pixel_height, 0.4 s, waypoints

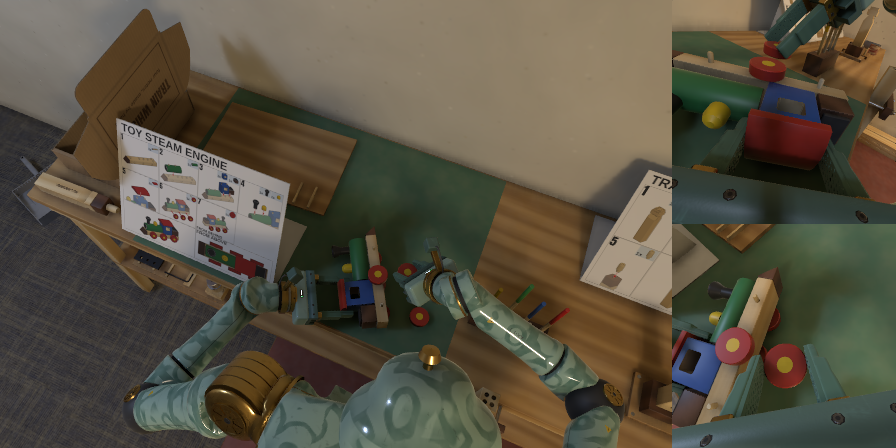R 147 1040 421, -34 77 53, 84 0 55, 43. L 9 1094 380, 95 28 9, 10 0 -100, 67. Base. Camera 1131, -1 89 46, 100 1 0

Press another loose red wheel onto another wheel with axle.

R381242124500501501490 L344296037501500500490 B500500500
